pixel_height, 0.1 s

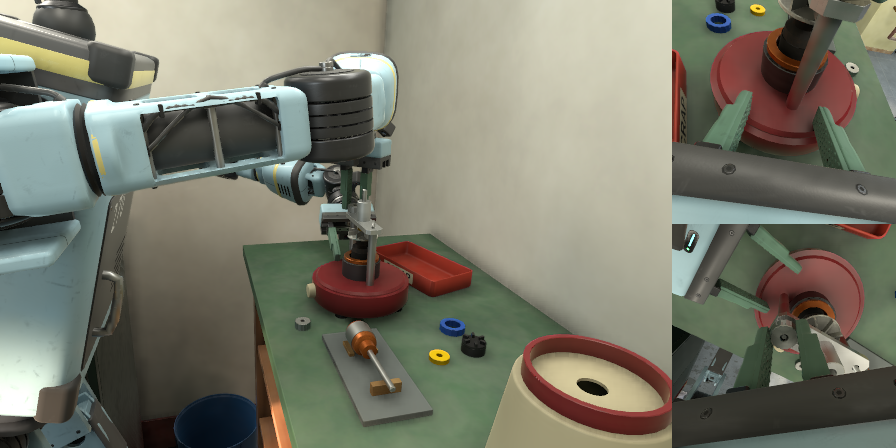R 43 227 849, 0 100 0, 88 0 -48, 24. L 47 333 873, 15 45 -88, -99 0 -17, 60. Base. Camera 399, 1 30 95, 100 -3 0

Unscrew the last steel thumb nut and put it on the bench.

R354200177500493500476 L353256057502500499500 B500500500
